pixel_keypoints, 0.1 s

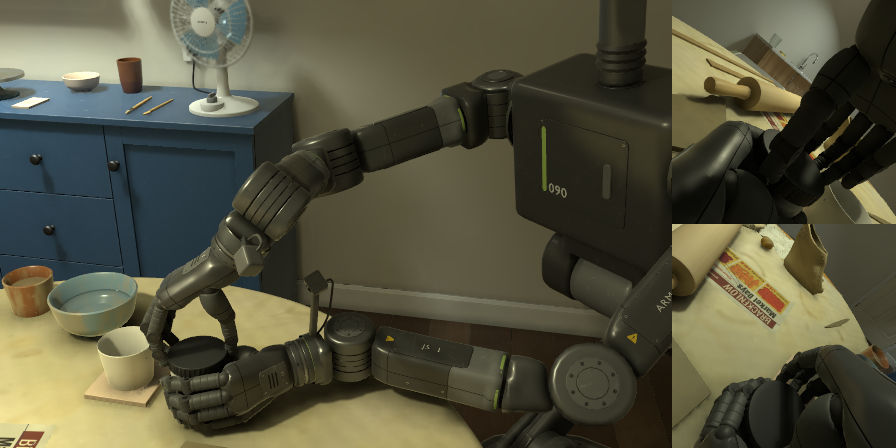R -177 159 865, 0 92 40, -100 1 -2, 65, tips 5 2 124, 25 81 125, 4 83 125, -12 77 122, -28 88 110. L -197 192 888, -95 5 30, 28 -31 91, 45, tips 14 -14 123, 21 -75 124, 4 -73 124, -13 -76 121, -28 -81 109. Camera 586, 0 -91 -41

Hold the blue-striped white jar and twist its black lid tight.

R347562502385689501328688504t499501500i500500500m501500500r500500500l500501500 L435722502358706496337741501t500500500i500500500m499500500r500499499l500499500
